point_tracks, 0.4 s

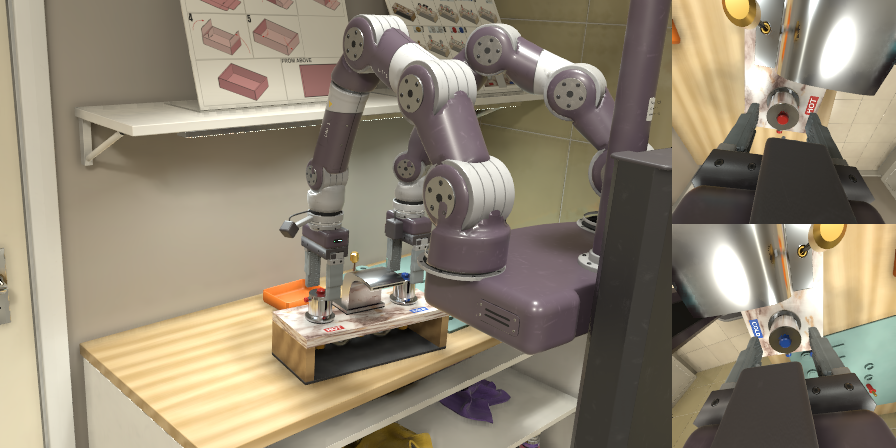R 143 98 1507, -4 96 29, -53 -27 81, 68. L -26 121 1406, -4 96 28, 52 26 -81, 68. Base. Camera 686, 4 -96 -29
0: (408.0, 214.6, 1.472)
1: (417.2, 277.1, 1.471)
2: (391.5, 263.6, 1.542)
10: (323.9, 226.4, 1.372)
11: (333.4, 293.6, 1.370)
12: (310.4, 278.5, 1.442)
base: (0.000, 0.000, 0.000)

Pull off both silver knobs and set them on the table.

0: (407.5, 227.5, 1.480)
1: (416.4, 289.7, 1.479)
2: (390.9, 275.5, 1.550)
10: (323.9, 240.5, 1.380)
11: (333.2, 307.3, 1.378)
12: (310.4, 291.5, 1.450)
